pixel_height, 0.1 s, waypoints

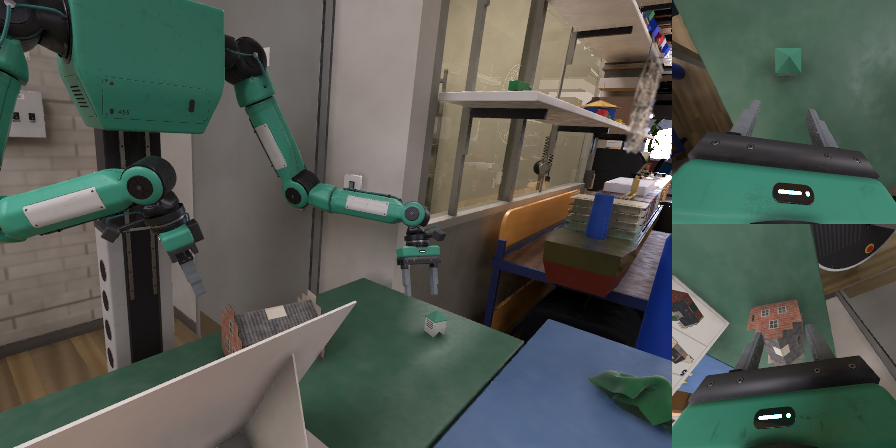R -252 301 680, 28 94 18, -53 0 85, 62. L 258 410 952, 11 92 -37, -96 1 -27, 68. Base. Camera 488, 2 24 97, 100 -7 0

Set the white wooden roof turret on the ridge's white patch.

R194280187500499500500 L433298081499485500500 B501499500
